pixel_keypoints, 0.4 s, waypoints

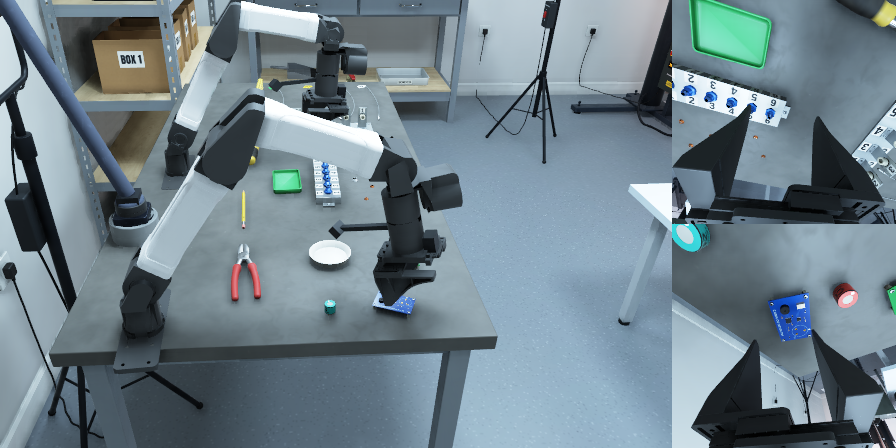R 100 116 991, 21 87 44, 34 -49 81, 63. L -76 -251 1454, -8 86 50, -18 -51 84, 75. Camera 667, 1 -85 -53

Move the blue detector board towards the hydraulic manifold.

R541519522 L472286500
